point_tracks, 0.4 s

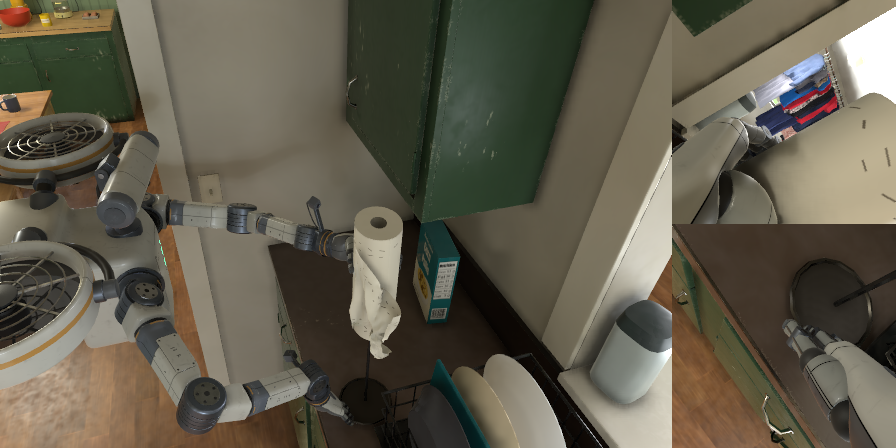R -58 510 1242, -35 88 33, 71 2 70, 29, tips 56 104 74, 27 144 97, 5 153 101, -18 145 98, -39 121 88. L 90 79 1056, 33 41 -85, -94 19 -27, 89, tips 9 12 123, 21 -92 126, 4 -92 126, -11 -93 122, -28 -100 105. Camera 2107, 1 -80 -60
0: (328.8, 387.2, 1.202)
1: (305.0, 425.9, 1.225)
2: (319.5, 420.8, 1.259)
3: (0.056, 0.104, 0.074)
4: (0.027, 0.144, 0.097)
5: (0.005, 0.153, 0.101)
6: (-0.018, 0.145, 0.098)
7: (-0.039, 0.121, 0.088)
10: (356.3, 235.9, 1.158)
11: (353.1, 265.1, 1.041)
12: (399.3, 254.4, 1.070)
13: (0.009, 0.012, 0.123)
14: (0.021, -0.092, 0.126)
15: (0.004, -0.092, 0.126)
16: (-0.011, -0.093, 0.122)
17: (-0.028, -0.100, 0.105)

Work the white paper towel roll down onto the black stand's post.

0: (328.7, 387.8, 1.203)
1: (305.0, 426.3, 1.226)
2: (318.5, 421.6, 1.258)
3: (0.056, 0.105, 0.074)
4: (0.027, 0.143, 0.097)
5: (0.005, 0.148, 0.107)
7: (-0.040, 0.123, 0.085)
10: (356.5, 238.1, 1.162)
11: (356.1, 266.7, 1.047)
12: (395.8, 257.7, 1.072)
13: (0.009, -0.018, 0.127)
14: (0.020, -0.075, 0.126)
15: (0.004, -0.078, 0.126)
16: (-0.011, -0.089, 0.122)
